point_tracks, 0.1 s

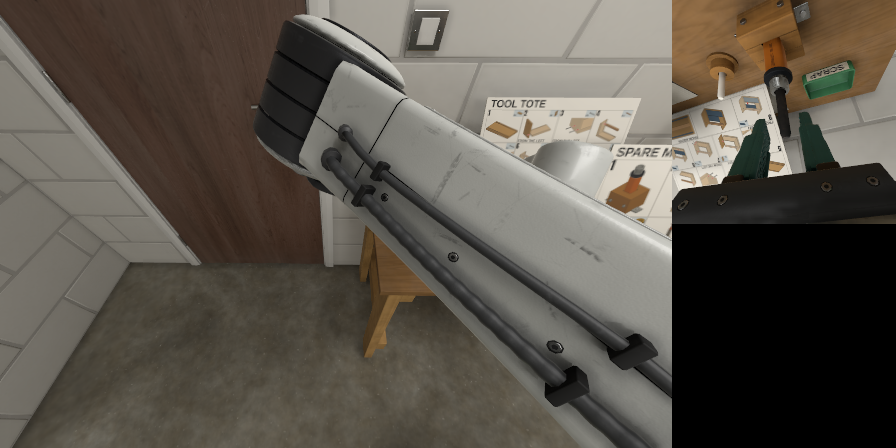R 337 -73 548, 14 -3 99, -98 -17 14, 35. Base. Head -25 50. Camera 555, 0 -64 -77
0: (516.5, 183.8, 0.429)
1: (497.8, 192.6, 0.544)
2: (472.1, 188.9, 0.552)
base: (0.000, 0.000, 0.000)
head: (-0.429, 0.874)

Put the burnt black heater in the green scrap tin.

0: (511.0, 184.9, 0.445)
1: (494.2, 193.1, 0.560)
2: (469.2, 189.7, 0.567)
head: (-0.431, 0.874)
